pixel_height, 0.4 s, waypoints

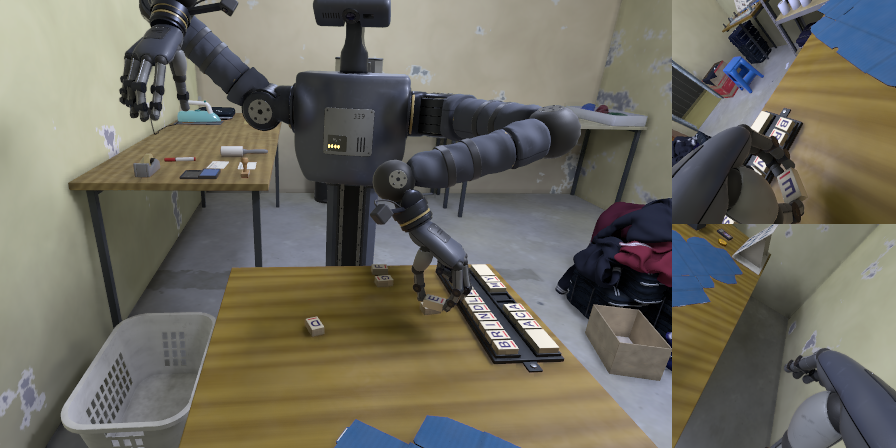R -284 98 749, 0 100 0, -14 0 -99, 96, tips 15 -12 123, 21 106 124, 4 106 125, -13 107 122, -28 104 102. L 191 399 646, -1 100 -1, -89 0 46, 31, tips 15 -21 124, 24 -67 126, 6 -67 126, -10 -42 58, -22 -41 52. Base. Camera 465, 1 38 93, 100 -3 0

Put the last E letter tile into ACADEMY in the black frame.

R168107367 L475284065501466500485t502491499i499503500m500505499r500500500l500500500 B500500500
